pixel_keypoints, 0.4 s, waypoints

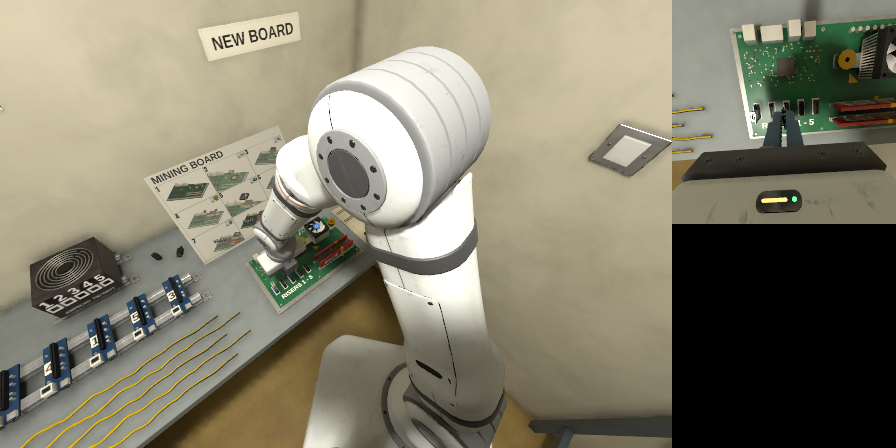R -139 126 692, -8 51 86, 77 -52 38, 6. Base. Head 11 51. Camera 694, 0 -63 -78

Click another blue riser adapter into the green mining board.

R439550518442578514446573510 B500500500
